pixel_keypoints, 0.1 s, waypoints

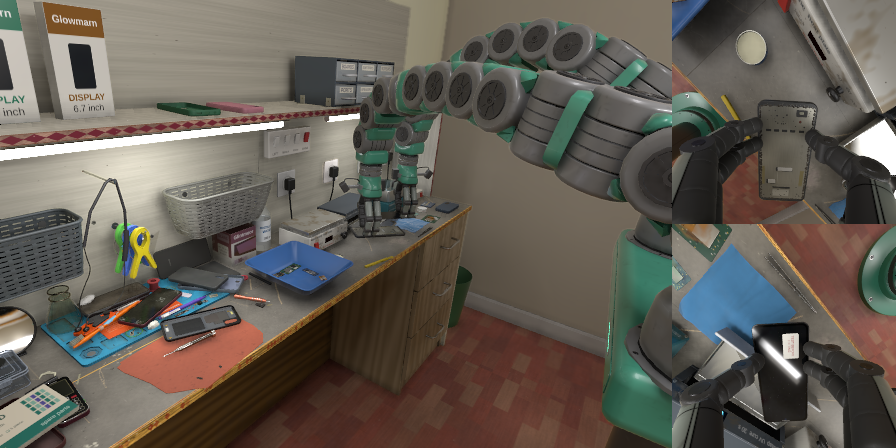R 208 -43 1279, -5 93 36, 24 36 -90, 41, tips 0 -30 146, 12 29 147, -12 29 147. L 83 7 1123, -5 93 36, -24 -36 90, 45, tips 0 31 145, 12 -30 146, -12 -30 146. Camera 485, 5 -93 -36

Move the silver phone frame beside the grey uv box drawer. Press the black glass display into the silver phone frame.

R569422500562474495568482505t500524491i500482494m500481494 L536449523529505516536515529t500476492i500517495m500517495
